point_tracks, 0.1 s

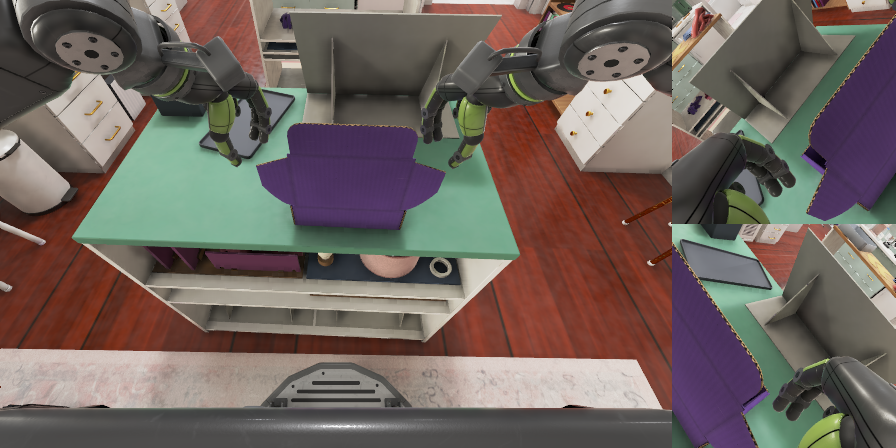R 157 -112 418, 1 56 83, -34 -77 53, 41, tips 15 19 124, 24 75 125, 6 75 125, -10 40 66, -21 39 59. L -129 -114 418, 0 57 82, -40 75 -52, 42, tips 15 -19 124, 24 -75 126, 6 -75 125, -10 -40 66, -21 -39 60. Base. Head 0 55. Camera 1226, 0 -57 -82
0: (476.2, 59.9, 0.319)
1: (455.4, 159.3, 0.402)
2: (432.3, 132.5, 0.435)
3: (0.015, 0.019, 0.124)
4: (0.024, 0.075, 0.125)
5: (0.006, 0.075, 0.125)
6: (-0.010, 0.040, 0.066)
7: (-0.021, 0.039, 0.059)
10: (218.9, 57.2, 0.319)
11: (233.4, 157.3, 0.402)
12: (257.5, 131.4, 0.434)
13: (0.015, -0.019, 0.124)
14: (0.024, -0.075, 0.126)
15: (0.006, -0.075, 0.125)
16: (-0.010, -0.040, 0.066)
17: (-0.021, -0.039, 0.060)
base: (0.000, 0.000, 0.000)
head: (0.000, 0.960)

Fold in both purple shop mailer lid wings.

0: (473.6, 62.8, 0.316)
1: (452.0, 162.6, 0.399)
2: (431.0, 134.4, 0.432)
3: (0.015, 0.018, 0.124)
7: (-0.021, 0.039, 0.060)
10: (236.8, 54.2, 0.321)
11: (248.1, 154.3, 0.404)
12: (270.7, 128.1, 0.436)
13: (0.015, -0.018, 0.124)
head: (0.003, 0.960)
